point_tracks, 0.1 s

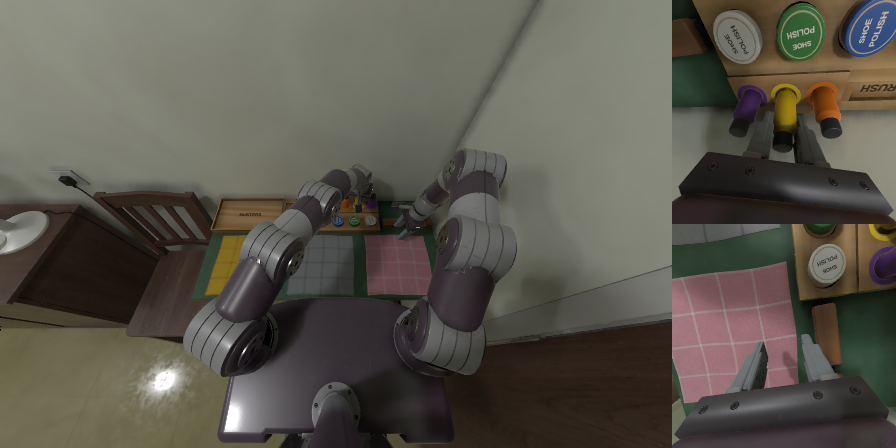R 253 27 900, -26 52 82, -5 -85 52, 48. L 99 -117 967, 9 18 98, -97 -22 13, 30. Base. Head 0 58. Camera 849, 0 -53 -85
0: (415.7, 213.1, 0.802)
1: (400.8, 237.5, 0.882)
2: (397.4, 222.5, 0.918)
10: (358.6, 185.7, 0.849)
11: (352.5, 194.2, 0.970)
12: (364.2, 196.6, 0.963)
base: (0.000, 0.000, 0.000)
head: (0.002, 1.010)

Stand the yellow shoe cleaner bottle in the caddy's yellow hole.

10: (358.5, 186.5, 0.852)
11: (352.7, 194.9, 0.972)
12: (363.9, 197.2, 0.966)
